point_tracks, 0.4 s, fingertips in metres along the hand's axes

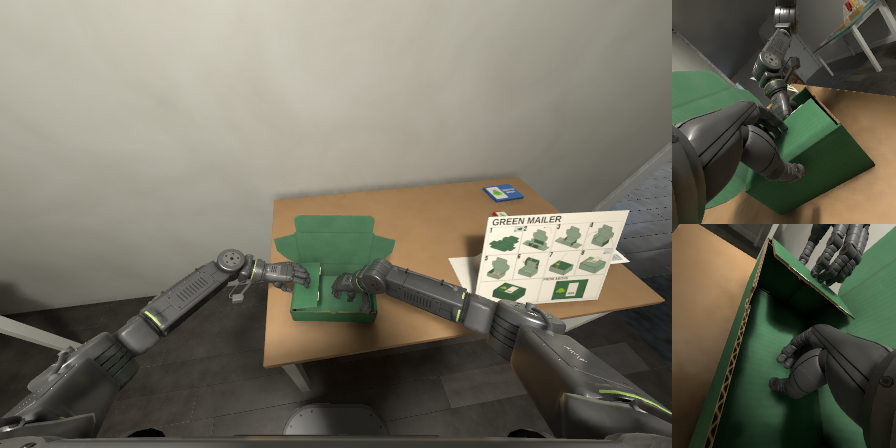R 26 238 727, 5 70 71, -91 -27 32, 22, tips 12 22 104, 17 57 105, 3 57 105, -10 57 102, -24 58 92. L -115 191 674, 45 59 67, -89 34 31, 50, tips 13 -8 104, 17 -71 105, 3 -70 105, -10 -71 102, -23 -72 91. Base. Head 0 47. Camera 710, 0 -68 -73
0: (342.0, 276.9, 0.642)
1: (348.9, 298.9, 0.720)
2: (337.0, 294.0, 0.734)
3 thumb: (0.012, 0.022, 0.104)
4 index: (0.017, 0.057, 0.105)
5 middle: (0.003, 0.057, 0.105)
6 ring: (-0.010, 0.057, 0.102)
7 little: (-0.024, 0.058, 0.092)
10: (271.1, 268.1, 0.594)
11: (287.2, 289.2, 0.685)
12: (306.7, 283.4, 0.664)
13 thumb: (0.013, -0.008, 0.104)
14 index: (0.017, -0.071, 0.105)
15 middle: (0.003, -0.070, 0.105)
16 ring: (-0.010, -0.071, 0.102)
17 little: (-0.023, -0.072, 0.091)
base: (0.000, 0.000, 0.000)
head: (0.001, 0.820)

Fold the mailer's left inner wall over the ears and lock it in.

0: (342.1, 278.7, 0.649)
1: (350.6, 300.9, 0.726)
2: (336.8, 295.3, 0.742)
3 thumb: (0.013, 0.023, 0.104)
4 index: (0.019, 0.070, 0.107)
5 middle: (0.003, 0.058, 0.107)
6 ring: (-0.010, 0.058, 0.102)
10: (275.6, 268.1, 0.600)
11: (290.1, 289.0, 0.688)
12: (303.9, 285.9, 0.677)
13 thumb: (0.013, -0.020, 0.104)
14 index: (0.017, -0.058, 0.105)
15 middle: (0.003, -0.058, 0.105)
16 ring: (-0.010, -0.059, 0.102)
17 little: (-0.023, -0.062, 0.091)
